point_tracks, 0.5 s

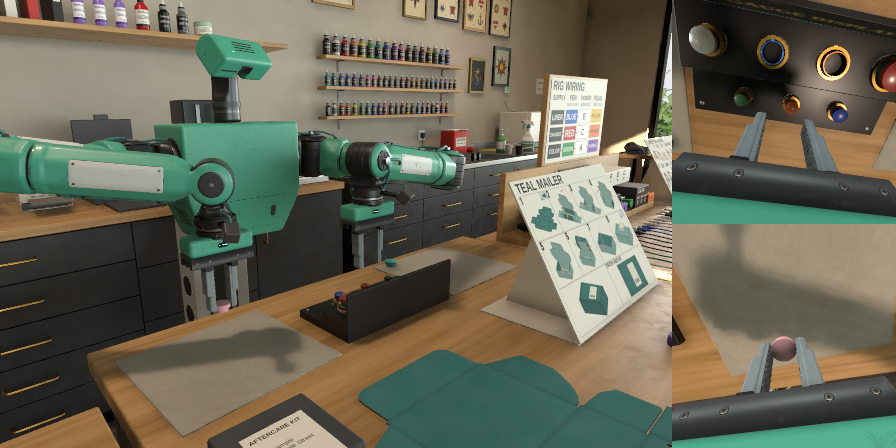R -198 133 777, 1 97 24, -77 16 -62, 27. L 67 75 944, 2 97 23, -77 16 -62, 41. Base. Camera 1250, -2 -97 -24
0: (215.3, 232.8, 0.748)
1: (232.8, 296.2, 0.792)
2: (207.8, 303.4, 0.763)
10: (366.5, 202.3, 0.916)
11: (356.1, 261.6, 0.925)
12: (377.0, 255.5, 0.963)
base: (0.000, 0.000, 0.000)

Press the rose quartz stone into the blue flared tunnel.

0: (286.1, 216.0, 0.791)
1: (293.4, 278.7, 0.827)
2: (284.3, 281.4, 0.814)
10: (381.2, 199.4, 1.037)
11: (371.7, 251.8, 1.047)
12: (389.7, 246.6, 1.085)
